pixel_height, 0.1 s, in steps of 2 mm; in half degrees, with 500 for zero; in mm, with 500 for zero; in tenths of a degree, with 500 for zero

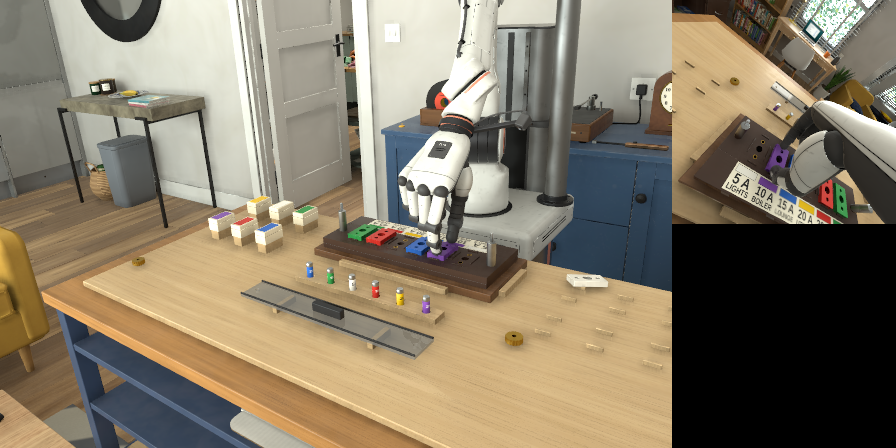R 169 440 982, -1 100 0, -62 0 -79, 20, tips 21 39 175, 22 97 177, 9 62 95, -14 59 84, -31 58 76. Base. Camera 1358, -3 37 93, 100 7 0

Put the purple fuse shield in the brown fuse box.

R444236462500500500520t500485501i499512501m500498506r500499505l501498508 B500500500
